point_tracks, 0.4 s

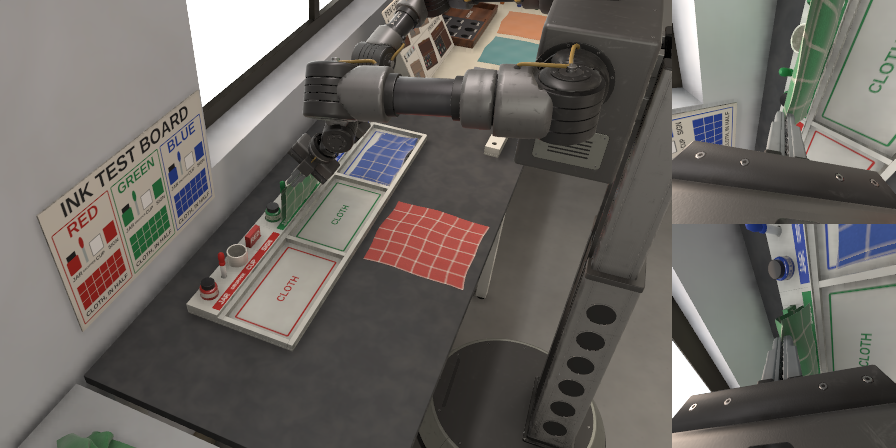R -23 -218 1667, -53 46 71, 74 66 12, 2. L -101 -106 1536, -53 47 71, 74 66 12, 2. Base. Camera 1075, 0 -76 -65
0: (351.4, 113.2, 1.581)
1: (323.3, 137.2, 1.666)
2: (329.5, 142.8, 1.668)
10: (318.5, 152.0, 1.450)
11: (296.5, 182.1, 1.537)
12: (289.8, 176.0, 1.534)
base: (0.000, 0.000, 0.000)

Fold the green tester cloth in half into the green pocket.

0: (350.8, 113.5, 1.581)
1: (322.8, 137.3, 1.666)
2: (328.4, 142.5, 1.668)
10: (317.8, 152.3, 1.451)
11: (295.4, 181.9, 1.537)
12: (289.0, 176.1, 1.534)
